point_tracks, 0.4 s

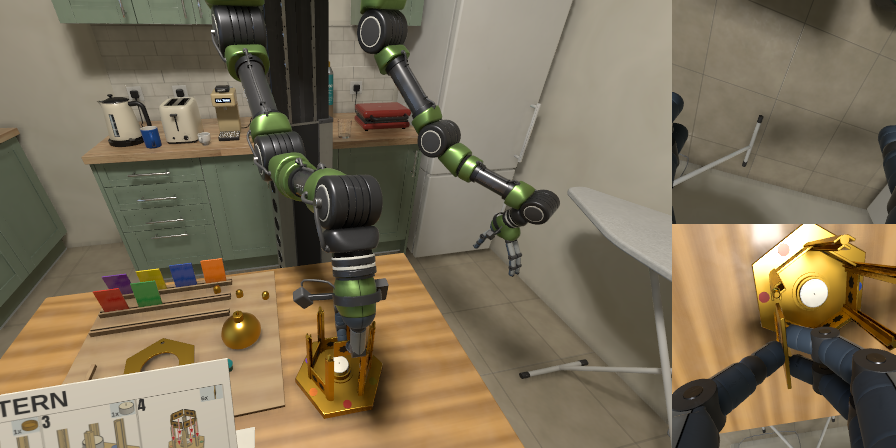R 23 189 517, -2 79 61, -18 -61 77, 0, tips 0 -7 145, 12 8 146, -12 8 147. L 514 107 1031, -1 84 54, -45 -49 75, 126, tips 0 75 145, 12 -74 147, -12 -74 147. Base. Camera 1484, 1 -84 -54
0: (353.8, 290.6, 0.443)
1: (350.8, 345.0, 0.509)
2: (348.1, 334.0, 0.525)
3: (0.000, -0.007, 0.145)
4: (0.012, 0.008, 0.146)
5: (-0.012, 0.008, 0.147)
10: (505.0, 225.1, 0.966)
11: (476.2, 243.9, 1.086)
12: (513.4, 269.6, 0.976)
13: (0.000, 0.075, 0.145)
14: (0.012, -0.074, 0.147)
15: (-0.012, -0.074, 0.147)
base: (0.000, 0.000, 0.000)

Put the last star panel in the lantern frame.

0: (351.3, 298.7, 0.444)
1: (348.5, 349.7, 0.513)
2: (345.9, 338.5, 0.528)
3: (0.000, 0.009, 0.138)
4: (0.012, -0.005, 0.141)
5: (-0.012, -0.005, 0.141)
10: (504.9, 225.1, 0.966)
11: (476.2, 243.9, 1.086)
12: (513.4, 269.6, 0.976)
